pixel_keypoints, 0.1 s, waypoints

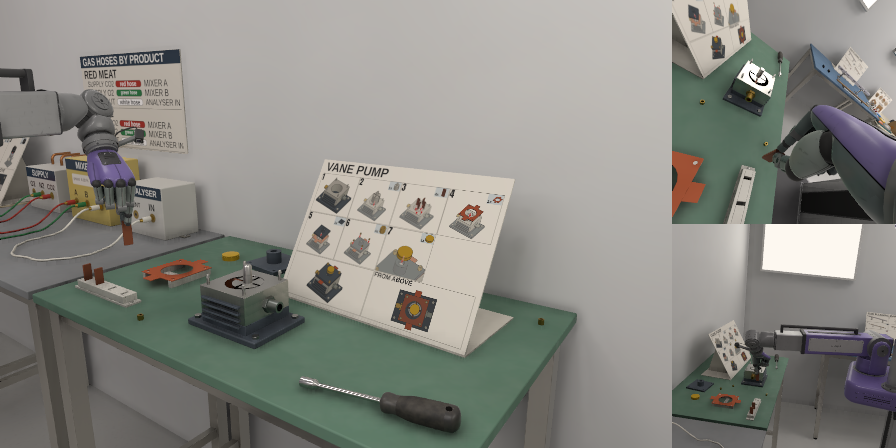R -407 -10 1031, 0 97 25, 60 20 -77, 0, tips 15 41 122, 17 56 121, 7 33 71, -8 29 64, -17 31 57. Base. Camera 1235, -1 -97 -25

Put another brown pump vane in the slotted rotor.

R314389459318484460322487459t500510497i501495499m500500499r500500499l500500501 B499501500
